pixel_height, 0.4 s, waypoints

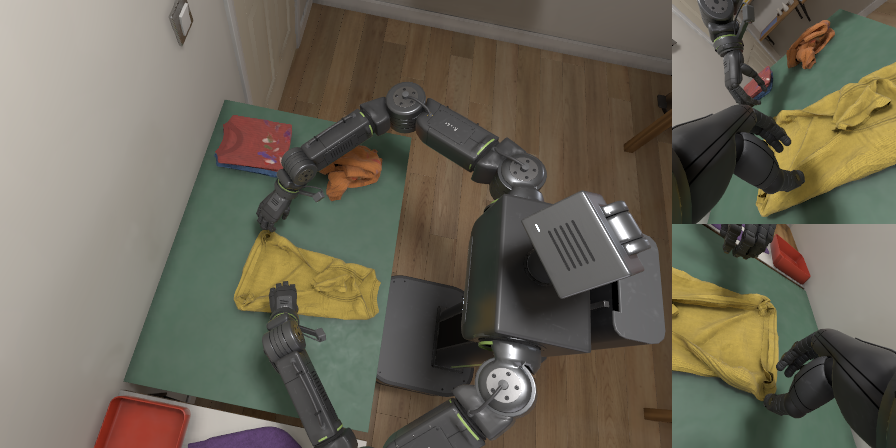R -87 1049 402, 0 100 0, -69 0 -72, 30, tips 13 17 105, 18 60 106, 3 61 105, -11 61 103, -23 63 91. L -44 1033 182, 0 100 8, 9 8 -99, 32, tips 13 -17 105, 18 -62 105, 4 -62 105, -11 -62 102, -23 -64 92. Base. Camera 1155, 6 93 36, 100 -7 0

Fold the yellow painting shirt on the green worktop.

R275221096500497500500t500500500m500501500r500500500l500500500 L267306115495489499501t500500499i500500500m500500500r500500500l500501500 B500500500
